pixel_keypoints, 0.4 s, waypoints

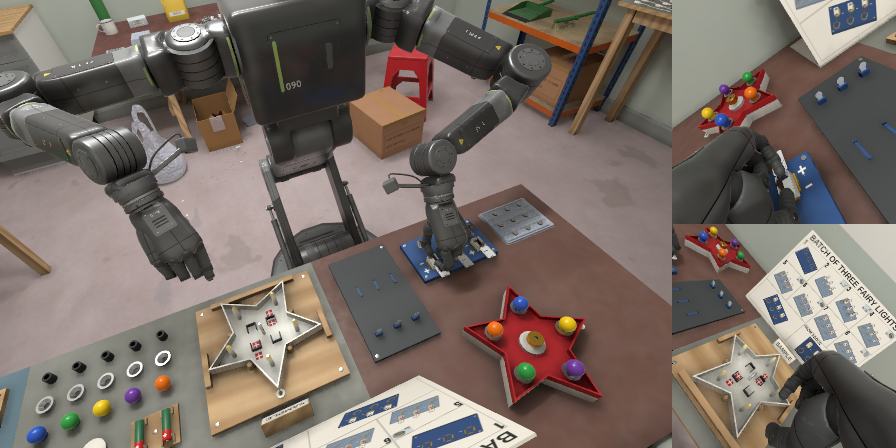R -234 75 592, 8 67 74, 67 52 -54, 17, tips 15 24 124, 15 69 125, 7 43 74, -10 40 66, -21 39 60. L 214 80 742, -1 70 71, -36 -66 65, 7, tips 18 -31 107, 18 -62 109, 6 -44 67, -10 -42 60, -22 -41 54. Base. Camera 1420, -8 -67 -74

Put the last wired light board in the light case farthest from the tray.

R336494500362556498370571502t500500500i500500500m500500500r500500500l500500500 L609495500594549497598558503t500499500i500501500m500500500r500500500l500500500 B499501500
